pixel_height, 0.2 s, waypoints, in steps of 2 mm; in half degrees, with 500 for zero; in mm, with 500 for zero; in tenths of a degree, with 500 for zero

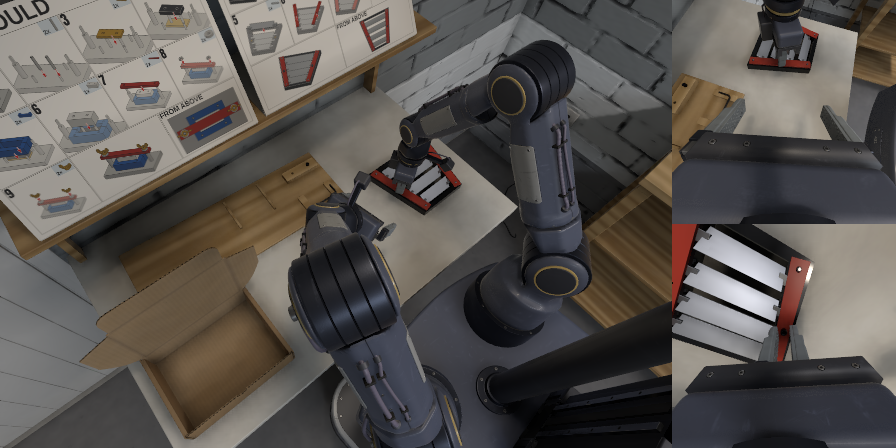R 210 895 613, 0 100 0, -33 0 -94, 16. L 105 777 458, 44 71 55, 78 0 -62, 110. Base. Camera 1755, 4 88 48, 100 -4 0

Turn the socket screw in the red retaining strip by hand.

R400185430500462500500 L368212489 B500500500
